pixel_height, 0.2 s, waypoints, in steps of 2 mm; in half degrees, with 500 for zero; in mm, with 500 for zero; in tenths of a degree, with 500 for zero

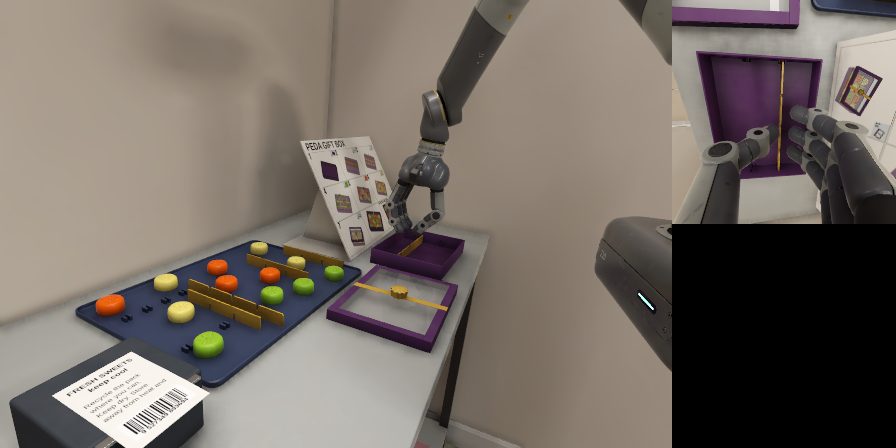R 201 253 873, -11 99 6, -85 -12 51, 11, tips 0 -18 176, 30 16 178, 0 16 178, -30 16 178. Base. Camera 1156, 2 29 96, 100 -6 0

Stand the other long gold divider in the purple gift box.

R410224451500500500529t500479507i500530506m500522506r500530506 B500500500
